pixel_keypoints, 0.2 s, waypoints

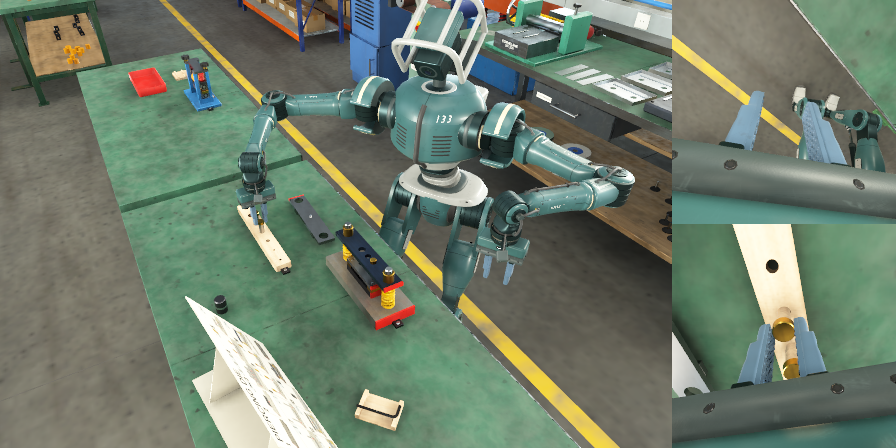R -241 -14 1679, 4 80 60, -89 30 -34, 21. L 401 129 1320, 4 79 61, -85 -29 43, 40. Base. Camera 1067, -4 -79 -61

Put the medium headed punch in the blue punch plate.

R419441496427487494421490499 B500500500
